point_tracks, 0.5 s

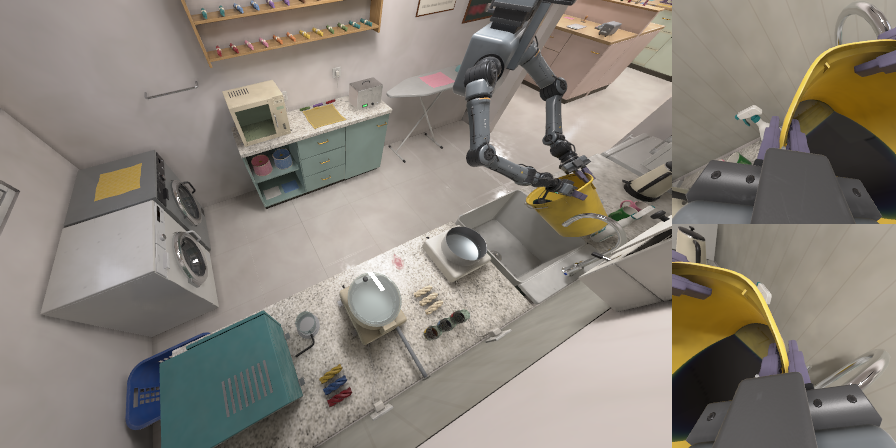R 1217 -136 1114, 91 40 -4, -17 29 -94, 15. L 1327 -234 1175, 38 86 -34, -75 50 43, 15. Base. Camera 2045, -3 -56 -83
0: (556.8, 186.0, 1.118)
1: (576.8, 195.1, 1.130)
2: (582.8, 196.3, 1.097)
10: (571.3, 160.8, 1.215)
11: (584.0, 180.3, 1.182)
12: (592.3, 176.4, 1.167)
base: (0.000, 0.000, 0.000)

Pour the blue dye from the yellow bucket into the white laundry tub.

0: (554.4, 186.2, 1.127)
1: (577.6, 194.5, 1.123)
2: (580.8, 195.1, 1.104)
10: (568.8, 161.6, 1.223)
11: (585.3, 179.1, 1.179)
12: (589.9, 176.6, 1.171)
